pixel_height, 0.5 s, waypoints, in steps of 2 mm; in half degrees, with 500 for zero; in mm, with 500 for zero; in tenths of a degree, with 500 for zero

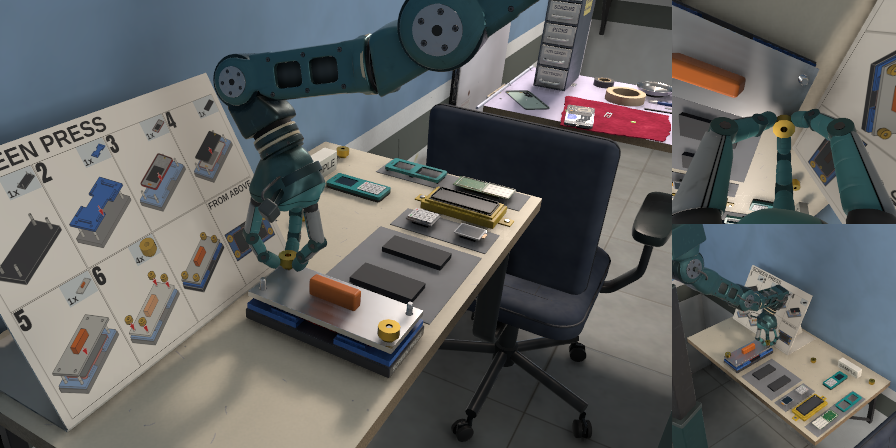R -51 487 772, 0 100 1, -76 -1 64, 21, tips 0 -19 152, 16 9 152, -17 10 152. Base. Camera 1392, 1 49 87, 100 -3 0

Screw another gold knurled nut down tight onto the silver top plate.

R287256452499640501485t500506498i493491495m506491496 B500500500
